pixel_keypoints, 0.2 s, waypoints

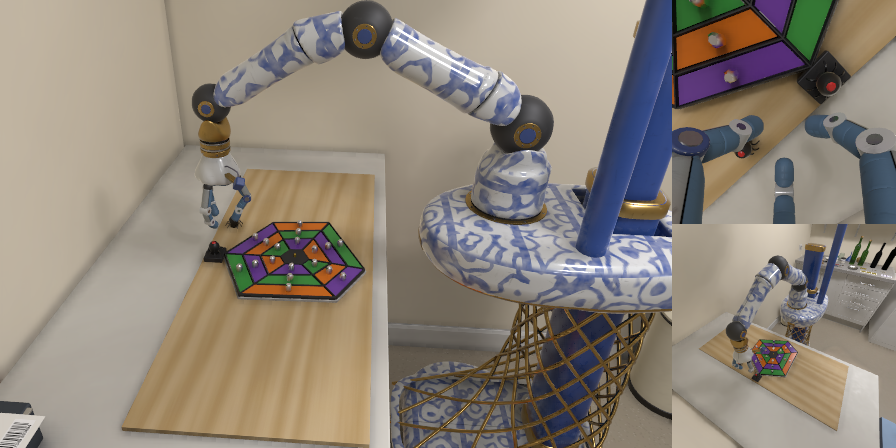R -248 -18 1186, -3 85 52, -99 5 -14, 42, tips 0 -29 147, 25 14 146, -25 15 147. Base. Camera 675, 2 -86 -51

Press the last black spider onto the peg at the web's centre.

R386405525405473531375484515t500500500i500500500m500500500 B500500500
